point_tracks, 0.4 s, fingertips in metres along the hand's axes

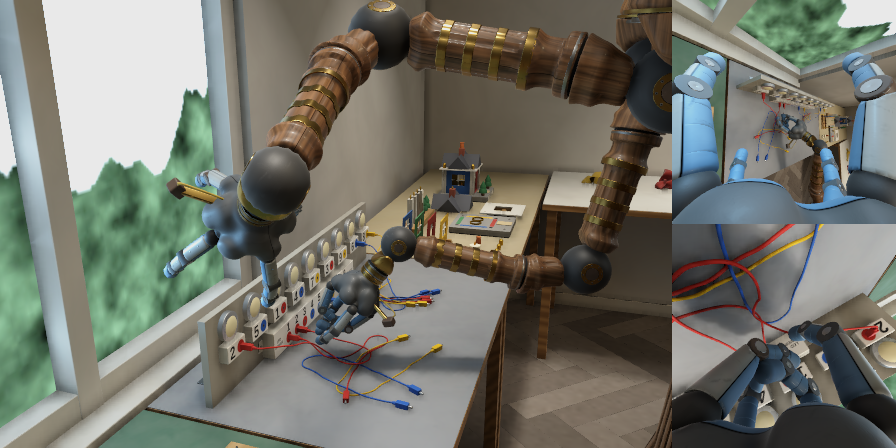R -34 258 1484, -62 75 21, -78 -59 -21, 0, tips 0 17 154, 23 0 179, 0 -24 110, -23 0 179. L -161 24 1005, -32 27 91, -49 -87 8, 195, tips 0 110 179, 110 0 179, 0 -110 179, -110 0 179. Base. Camera 747, -3 -96 -29
0: (352.8, 295.3, 1.459)
1: (324.1, 334.7, 1.487)
2: (317.4, 330.0, 1.482)
3 thumb: (0.000, 0.017, 0.154)
4 index: (0.023, 0.000, 0.179)
5 middle: (0.000, -0.024, 0.110)
6 ring: (-0.023, 0.000, 0.179)
10: (248.7, 217.5, 0.896)
11: (202.2, 180.2, 1.014)
12: (266.7, 297.2, 0.996)
13 thumb: (0.000, 0.110, 0.179)
14 index: (0.110, 0.000, 0.179)
15 middle: (0.000, -0.110, 0.179)
16 ring: (-0.110, 0.000, 0.179)
base: (0.000, 0.000, 0.000)

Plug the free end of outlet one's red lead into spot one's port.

0: (356.3, 298.8, 1.447)
1: (330.6, 344.7, 1.444)
2: (324.5, 341.2, 1.434)
3 thumb: (0.000, 0.023, 0.146)
4 index: (0.023, -0.001, 0.178)
5 middle: (0.000, -0.026, 0.114)
10: (248.7, 217.7, 0.896)
11: (202.1, 180.3, 1.014)
12: (266.7, 297.5, 0.996)
